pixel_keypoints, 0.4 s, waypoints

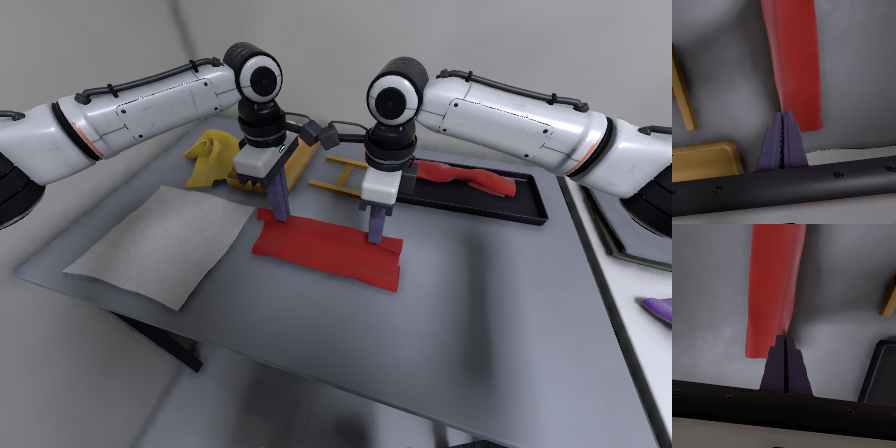R 73 19 513, 0 67 74, 29 -71 64, 2. L -108 -23 550, 0 67 74, -30 71 -64, 2. Base. Head 0 48. Camera 468, 0 -67 -74

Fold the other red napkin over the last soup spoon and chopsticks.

R546450590537524573540509577 L444420583449494568455480573 B500500500
